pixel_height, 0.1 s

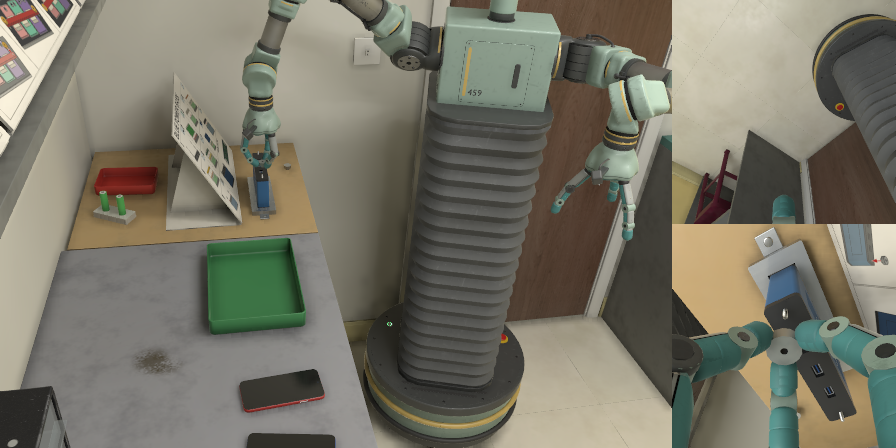R -162 783 1494, 0 100 0, -69 0 72, 17, tips 0 -16 146, 15 8 146, -14 8 147. L 548 671 1106, 0 100 0, -99 0 15, 142, tips 0 82 147, 71 -41 147, -71 -41 147. Base. Camera 929, 2 54 84, 100 -3 0

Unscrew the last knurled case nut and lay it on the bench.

R263158150500524500485t500506497i494496497m507495496 L597210258500500500500 B500500500
